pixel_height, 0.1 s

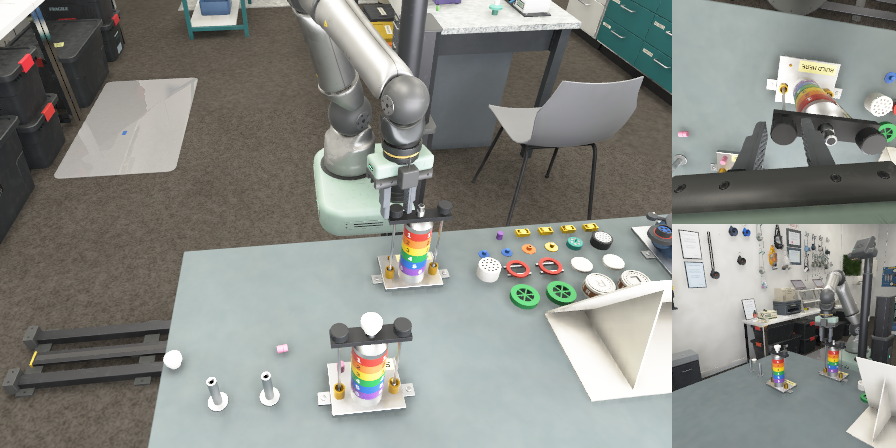R 113 587 703, 1 100 -3, 95 0 32, 36. Camera 789, 0 66 75, 100 0 0

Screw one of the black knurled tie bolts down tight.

R396207203504482502500
